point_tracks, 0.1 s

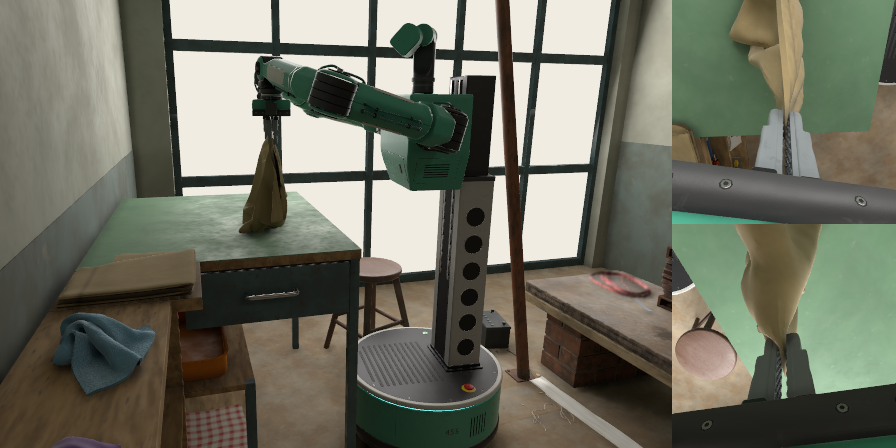R -249 -326 1826, -1 97 26, -100 1 -7, 6. L -192 -253 1496, -1 97 25, 100 -1 6, 4. Base. Camera 1225, 1 -97 -25
0: (266.8, 101.7, 1.796)
1: (271.2, 135.0, 1.827)
2: (264.3, 135.0, 1.826)
10: (270.7, 98.7, 1.466)
11: (275.7, 139.5, 1.497)
12: (267.8, 139.5, 1.495)
base: (0.000, 0.000, 0.000)

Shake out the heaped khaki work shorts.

0: (266.8, 101.6, 1.796)
1: (271.4, 135.0, 1.827)
2: (264.1, 135.0, 1.826)
10: (270.7, 98.6, 1.466)
11: (276.0, 139.4, 1.497)
12: (267.5, 139.4, 1.495)
